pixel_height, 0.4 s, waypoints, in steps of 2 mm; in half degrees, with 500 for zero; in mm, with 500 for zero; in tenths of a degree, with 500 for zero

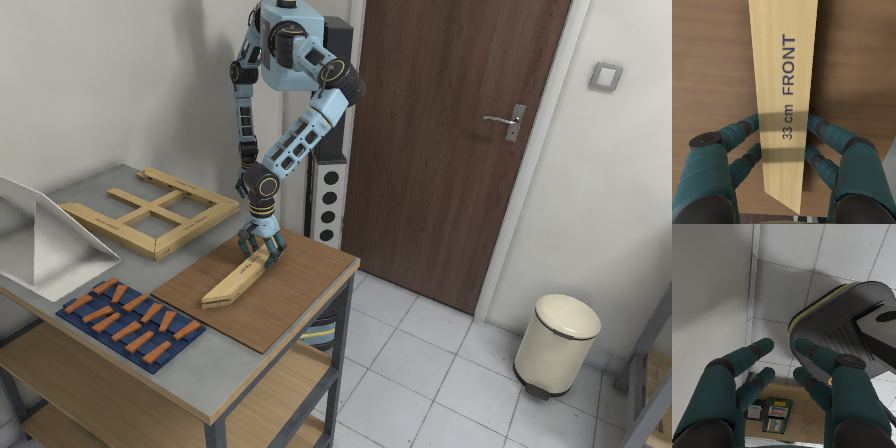R -304 1062 1887, 0 100 0, 94 0 -33, 20, tips 19 -18 131, 19 18 131, -19 18 131, -19 -18 131. L -132 752 1014, 0 100 0, -90 0 44, 38, tips 19 26 130, 19 -28 131, -19 -28 131, -19 27 131. Base. Camera 1634, 4 53 85, 100 -8 0

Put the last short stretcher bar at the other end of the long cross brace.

R248194286500500500501t500500500i500500500m500500500r500500500 L261248454500500500485t500481494i500531488m500531488r500470488 B500500500
